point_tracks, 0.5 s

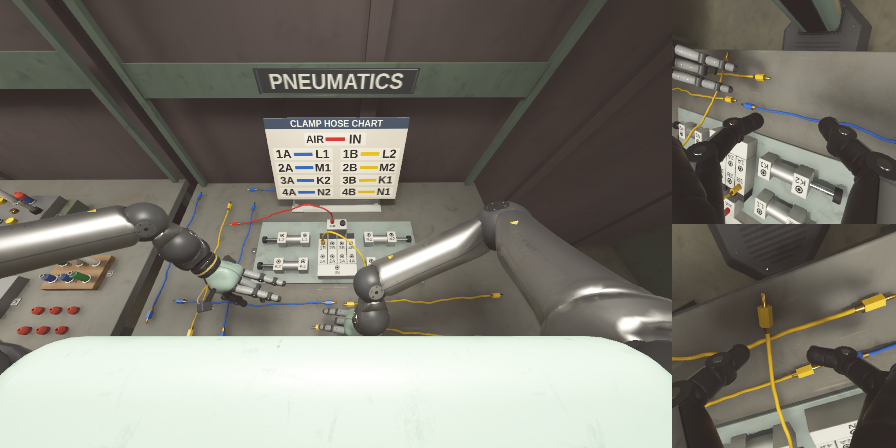R 60 321 685, -7 52 85, -97 -25 7, 49, tips 0 -40 139, 23 102 129, 0 27 131, -23 102 129. L -225 206 609, 48 69 55, -87 31 38, 51, tips 0 42 145, 23 -103 129, 0 -27 147, -23 -100 131. Base. Head 0 57. Camera 818, 0 -54 -84
0: (361.5, 322.6, 0.583)
1: (365.8, 331.2, 0.682)
2: (343.7, 324.9, 0.687)
3: (0.000, -0.040, 0.139)
4: (0.023, 0.102, 0.129)
5: (0.000, 0.027, 0.131)
6: (-0.023, 0.102, 0.129)
10: (218.7, 273.8, 0.544)
11: (243.0, 301.0, 0.622)
12: (262.1, 296.3, 0.596)
13: (0.000, 0.042, 0.145)
14: (0.023, -0.103, 0.129)
15: (0.000, -0.027, 0.147)
16: (-0.023, -0.100, 0.131)
base: (0.000, 0.000, 0.000)
head: (0.000, 0.999)

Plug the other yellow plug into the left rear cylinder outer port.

0: (361.4, 322.5, 0.583)
1: (361.7, 329.9, 0.684)
2: (347.7, 325.9, 0.687)
3: (0.000, -0.026, 0.128)
5: (0.000, 0.016, 0.131)
10: (235.7, 267.9, 0.548)
11: (264.9, 301.3, 0.595)
12: (278.5, 288.6, 0.596)
13: (0.000, 0.030, 0.144)
14: (0.023, -0.102, 0.130)
15: (0.000, -0.017, 0.145)
16: (-0.023, -0.102, 0.129)
